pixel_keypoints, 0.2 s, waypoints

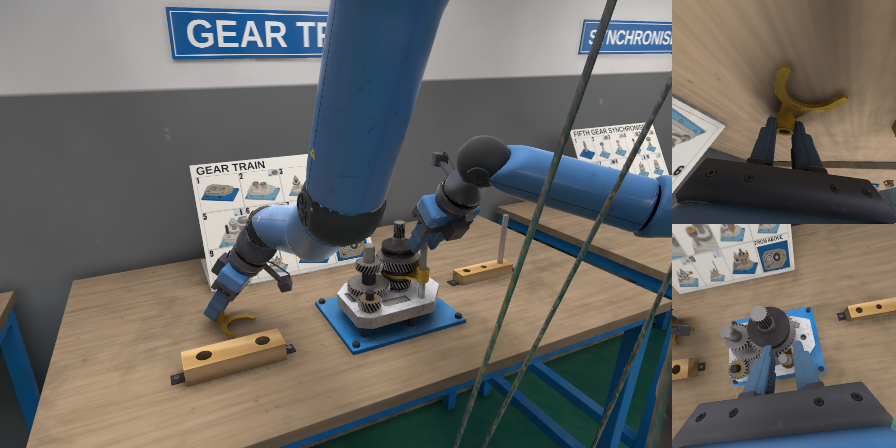R 162 34 813, -23 56 80, 92 -15 37, 28. L -241 169 881, -54 74 40, -21 34 -92, 24. Base. Camera 493, -1 -94 -35

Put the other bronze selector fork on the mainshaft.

R620424484579490486601484487 L408508465379577486384570461 B500501501
